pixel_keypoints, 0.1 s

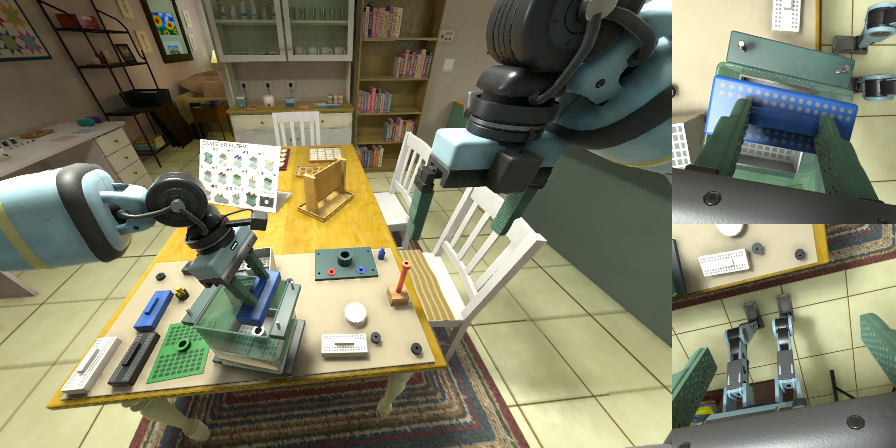R 164 4 299, 0 78 62, 100 -5 7, 110. L -155 122 436, 34 77 55, -14 62 -77, 49. Base. Camera 619, 0 -78 -62

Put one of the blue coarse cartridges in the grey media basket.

R661365499 L389548558418628562429590539 B500500500
